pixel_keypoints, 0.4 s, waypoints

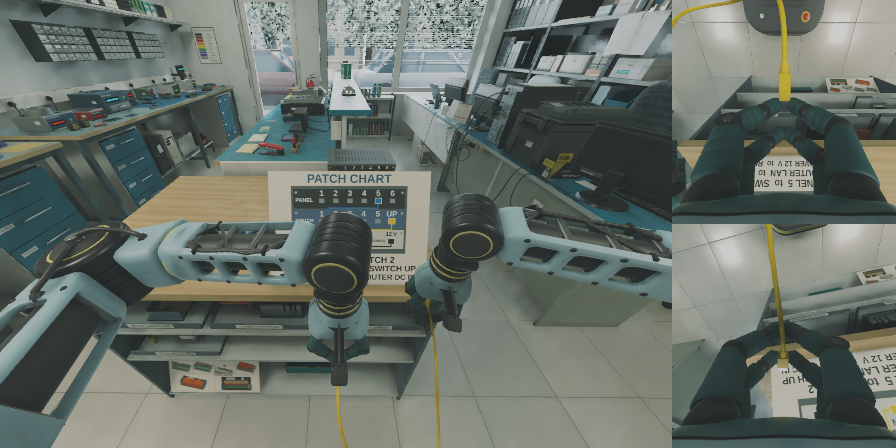R 177 166 447, 2 73 68, -98 -12 16, 0, tips 19 -4 129, 19 5 130, -19 10 130, -19 -13 131. L 4 200 386, 0 77 64, -100 -1 1, 1, tips 19 9 130, 19 -8 130, -19 -5 130, -19 5 130. Base. Camera 1352, 0 -80 -60

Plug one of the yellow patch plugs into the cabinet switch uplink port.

R608571502t500528479i500459461m500457461r500546461 L503618502497676501506676501t500478488i500533476m500531477r500469477 B497486511
